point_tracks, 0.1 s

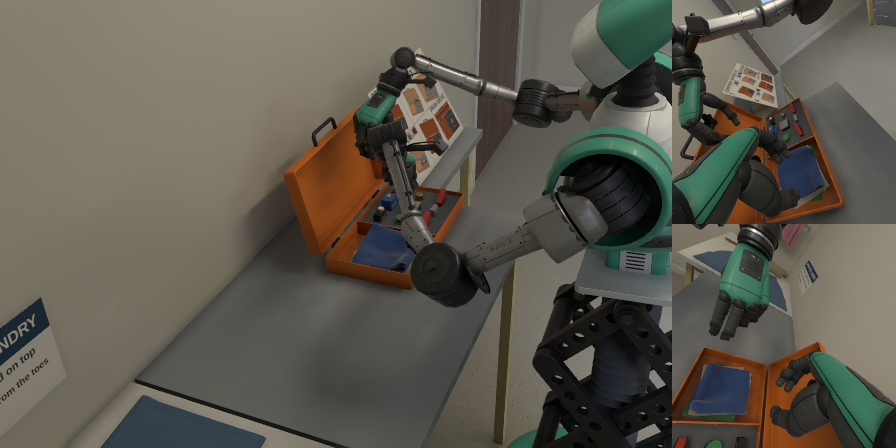R 96 -172 1798, 4 86 51, -72 37 -58, 26, tips 15 26 124, 23 67 126, 6 68 125, -10 40 66, -21 39 59. L 152 -59 1668, 6 85 52, -24 52 -82, 41, tips 15 -19 124, 24 -75 126, 6 -75 125, -10 -41 66, -22 -39 60. Base. Camera 1838, -6 -86 -51
0: (375.2, 102.4, 1.737)
1: (382.5, 147.1, 1.811)
2: (368.9, 153.3, 1.784)
3: (0.015, 0.026, 0.124)
4: (0.023, 0.067, 0.126)
5: (0.006, 0.068, 0.125)
6: (-0.010, 0.040, 0.066)
7: (-0.021, 0.039, 0.059)
10: (403.4, 146.9, 1.606)
11: (401.9, 203.2, 1.643)
12: (406.4, 189.5, 1.693)
13: (0.015, -0.019, 0.124)
14: (0.024, -0.075, 0.126)
15: (0.006, -0.075, 0.125)
16: (-0.010, -0.041, 0.066)
17: (-0.022, -0.039, 0.060)
base: (0.000, 0.000, 0.000)

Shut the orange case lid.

0: (377.0, 92.8, 1.735)
1: (384.0, 139.0, 1.805)
2: (368.2, 143.6, 1.783)
3: (0.015, 0.027, 0.125)
5: (0.006, 0.067, 0.125)
6: (-0.010, 0.041, 0.066)
7: (-0.021, 0.040, 0.060)
10: (402.0, 150.1, 1.573)
11: (402.2, 207.7, 1.609)
12: (404.1, 193.7, 1.660)
14: (0.024, -0.075, 0.125)
16: (-0.010, -0.041, 0.065)
